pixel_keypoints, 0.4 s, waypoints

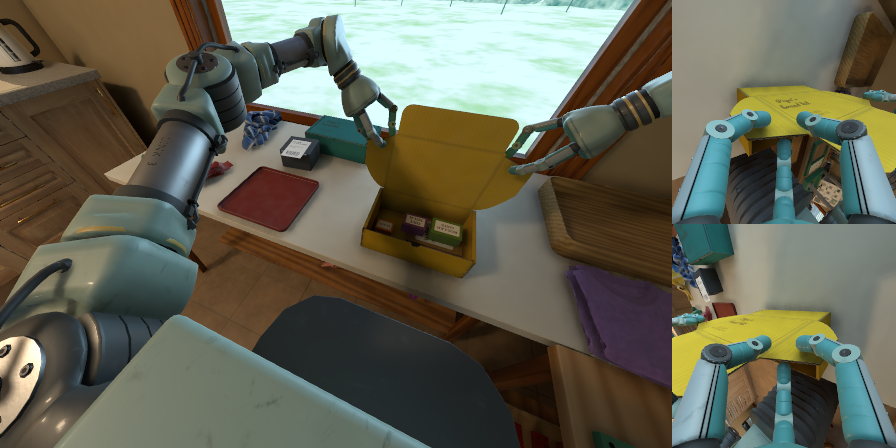R 405 -136 501, -55 32 77, 34 93 -14, 33, tips 0 -25 147, 21 12 147, -21 12 147. L 121 -223 578, 58 67 47, 80 -58 -17, 34, tips 0 25 147, 22 -13 147, -22 -12 147. Base. Head 23 49. Camera 520, 0 -66 -75

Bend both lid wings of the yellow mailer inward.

R750367521671400530680432503t500500500i500500500m499500500 L520314517550368529539385500t500499500i500500499m500500500 B500500500 E500500
